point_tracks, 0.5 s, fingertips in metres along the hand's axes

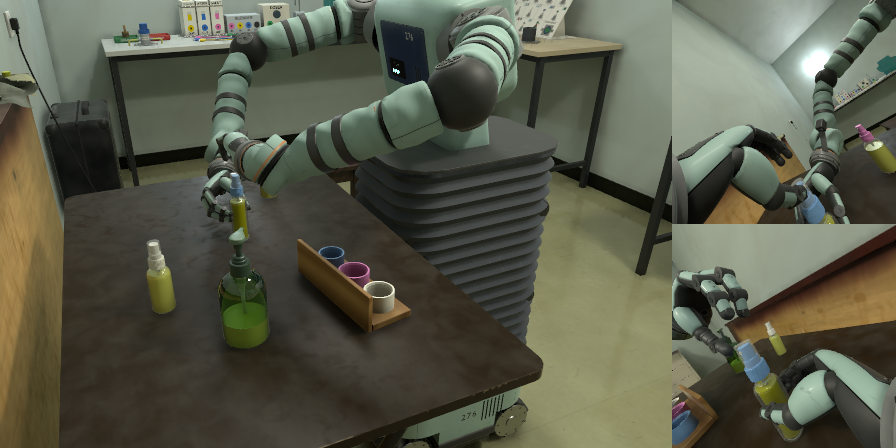R -190 -25 1045, 66 60 -45, -72 35 -60, 25, tips 16 19 105, 18 56 106, 5 56 106. L -180 -106 996, -25 37 90, 56 81 -17, 35, tips 13 -15 104, 20 -63 105, 5 -64 105. Base. Camera 1235, -1 -90 -44
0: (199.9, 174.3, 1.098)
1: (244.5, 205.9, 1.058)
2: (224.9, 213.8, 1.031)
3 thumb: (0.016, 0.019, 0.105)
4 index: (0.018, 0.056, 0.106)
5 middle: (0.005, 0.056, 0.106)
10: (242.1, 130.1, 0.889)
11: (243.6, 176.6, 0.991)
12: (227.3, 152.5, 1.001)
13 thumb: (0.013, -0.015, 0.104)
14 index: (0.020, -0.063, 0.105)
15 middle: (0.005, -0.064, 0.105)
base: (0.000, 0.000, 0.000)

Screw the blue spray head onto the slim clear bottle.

0: (200.3, 176.1, 1.100)
1: (241.8, 209.1, 1.056)
2: (228.6, 214.5, 1.038)
3 thumb: (0.019, 0.066, 0.078)
4 index: (0.016, 0.024, 0.090)
5 middle: (0.004, 0.038, 0.097)
10: (228.1, 105.6, 0.915)
11: (236.1, 171.7, 0.981)
12: (230.3, 153.3, 1.018)
13 thumb: (0.013, -0.016, 0.104)
14 index: (0.020, -0.062, 0.105)
15 middle: (0.005, -0.063, 0.105)
